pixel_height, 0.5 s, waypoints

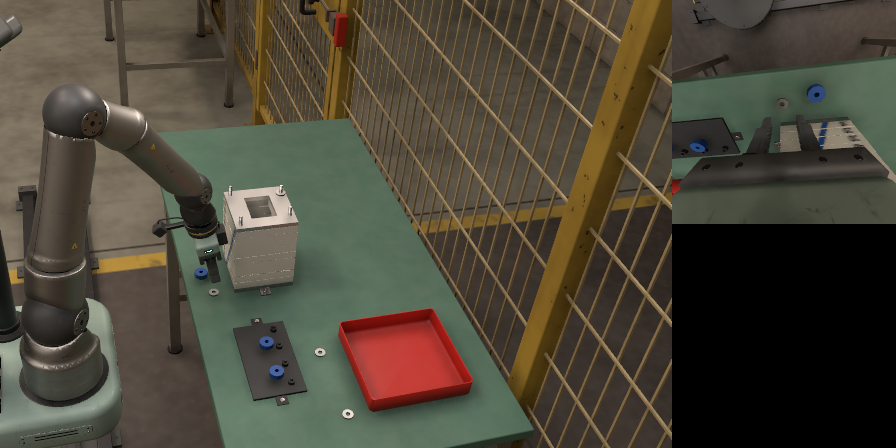R -153 1215 1374, 18 98 5, -28 0 96, 34. Base. Camera 1281, 6 61 79, 100 -10 0

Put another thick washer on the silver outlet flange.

R213288013501498500500 B500500500
